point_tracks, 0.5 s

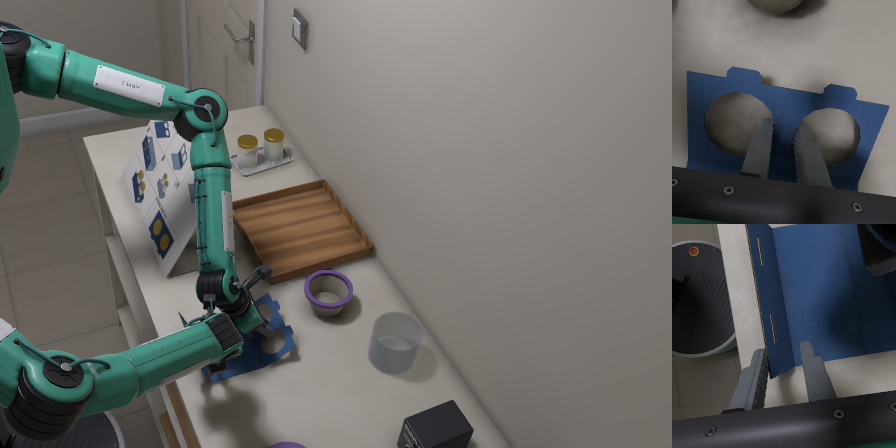R -275 292 1507, -28 39 88, 90 -22 38, 30. L -162 237 1639, 40 51 77, 42 64 -64, 21. Base. Camera 1318, 10 -74 -67
0: (212.1, 347.5, 1.401)
1: (193.5, 364.3, 1.497)
2: (216.5, 357.4, 1.516)
10: (238.4, 304.1, 1.547)
11: (267.8, 332.4, 1.625)
12: (261.4, 319.5, 1.652)
base: (0.000, 0.000, 0.000)

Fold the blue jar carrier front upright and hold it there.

0: (212.5, 347.5, 1.402)
1: (200.7, 362.2, 1.504)
2: (210.0, 359.4, 1.511)
10: (238.1, 304.1, 1.546)
11: (265.8, 329.3, 1.631)
12: (262.7, 322.9, 1.644)
